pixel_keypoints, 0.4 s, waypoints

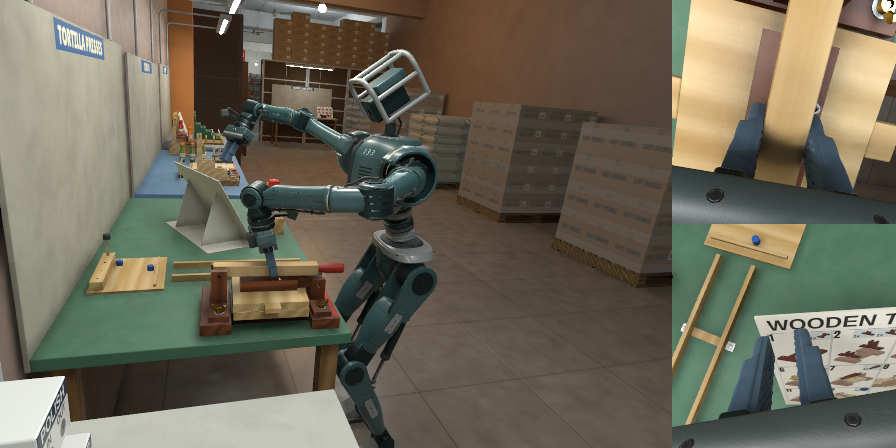R -395 -236 1538, -44 88 -18, -75 -25 61, 18. L -169 120 1153, 15 92 35, 25 31 -92, 30. Base. Camera 1387, 8 -95 -29

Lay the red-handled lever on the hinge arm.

R405358500 L427509502437574507435566498 B500500500
